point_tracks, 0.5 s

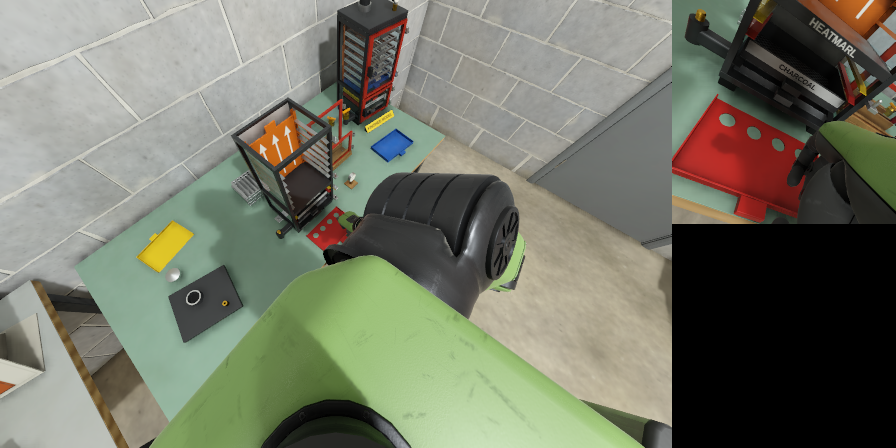R 44 34 846, 6 44 89, -57 -72 40, 19, tips 16 23 106, 17 71 107, 6 43 74, -10 40 66. Base. Head -52 65. Camera 1538, 0 -42 -91
0: (346.2, 217.2, 0.739)
1: (349.8, 235.9, 0.838)
2: (343.7, 228.2, 0.854)
3: (0.016, 0.023, 0.106)
4: (0.017, 0.071, 0.107)
5: (0.006, 0.043, 0.074)
6: (-0.010, 0.040, 0.066)
base: (0.000, 0.000, 0.000)
head: (-0.900, 1.134)

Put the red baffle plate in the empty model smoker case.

0: (345.9, 222.9, 0.722)
1: (347.8, 237.3, 0.830)
2: (339.9, 230.5, 0.839)
3: (0.017, 0.022, 0.106)
4: (0.016, 0.071, 0.107)
5: (0.006, 0.044, 0.073)
6: (-0.010, 0.040, 0.065)
